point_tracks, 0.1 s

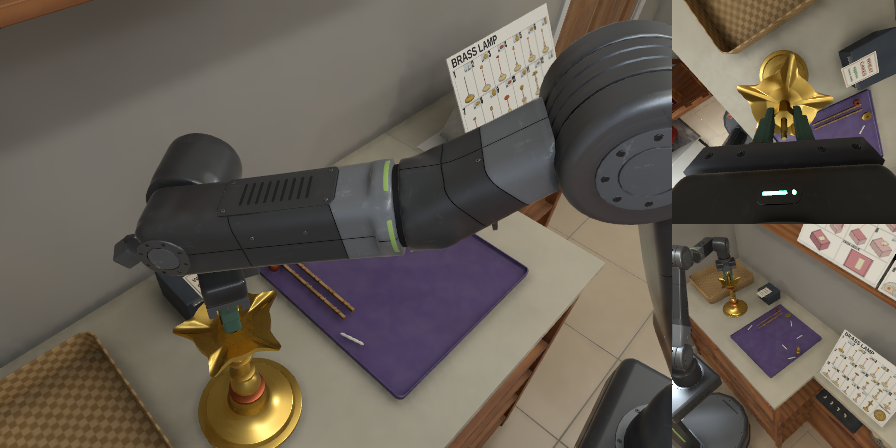R -138 113 673, -1 69 72, -34 -68 65, 25. Base. Camera 835, 1 -69 -72
0: (213.3, 250.2, 0.586)
1: (231.7, 325.6, 0.658)
2: (224.3, 297.7, 0.687)
base: (0.000, 0.000, 0.000)

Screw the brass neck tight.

0: (213.7, 249.6, 0.587)
1: (229.5, 317.5, 0.666)
2: (227.2, 304.1, 0.680)
